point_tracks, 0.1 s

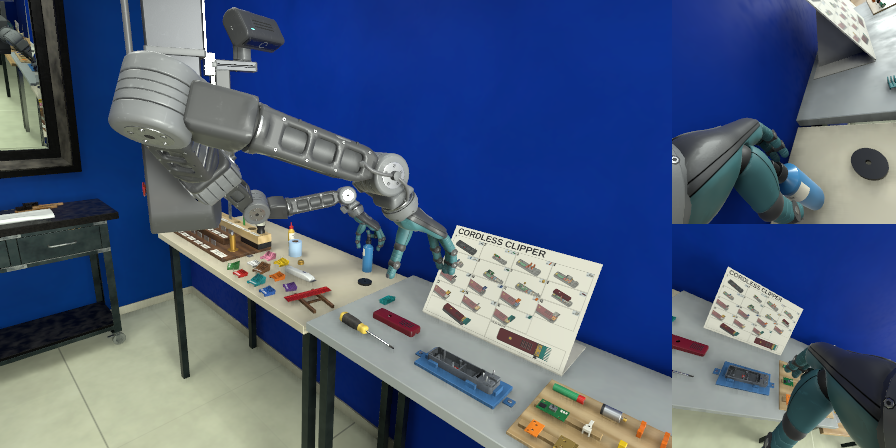R 159 88 803, -3 95 30, 92 -9 38, 96, tips 15 -12 123, 21 106 124, 4 106 125, -13 107 122. L 130 88 1638, -5 96 29, -99 -8 10, 62, tips 15 -8 124, 24 -85 126, 6 -85 125, -10 -41 66. Base. Camera 1534, 3 -95 -30
0: (422.3, 208.6, 0.767)
1: (390.5, 271.7, 0.781)
2: (440.8, 264.1, 0.825)
3: (0.015, -0.012, 0.123)
4: (0.021, 0.106, 0.124)
5: (0.004, 0.106, 0.125)
6: (-0.013, 0.107, 0.122)
10: (369.9, 216.1, 1.604)
11: (357.4, 244.1, 1.642)
12: (377.9, 245.9, 1.634)
13: (0.015, -0.008, 0.124)
14: (0.024, -0.085, 0.126)
15: (0.006, -0.085, 0.125)
16: (-0.010, -0.041, 0.066)
base: (0.000, 0.000, 0.000)

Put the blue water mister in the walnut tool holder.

10: (369.7, 219.3, 1.608)
11: (357.2, 247.2, 1.646)
12: (377.7, 248.9, 1.638)
14: (0.023, -0.085, 0.126)
